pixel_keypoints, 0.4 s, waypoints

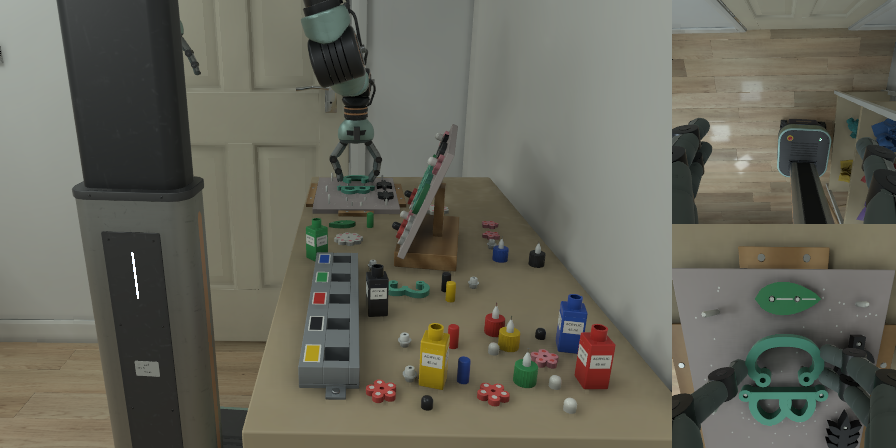R 52 -125 1497, 2 94 35, 100 -2 2, 63, tips 0 -41 145, 12 40 146, -12 39 146. L -466 -436 1644, 0 94 33, 100 3 -9, 126, tips 0 75 145, 12 -74 147, -12 -74 147. Base. Camera 420, 0 -94 -33

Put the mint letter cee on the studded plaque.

R519359501506429501532428501t500509499i500492499m500493499 L331202500 B500500500
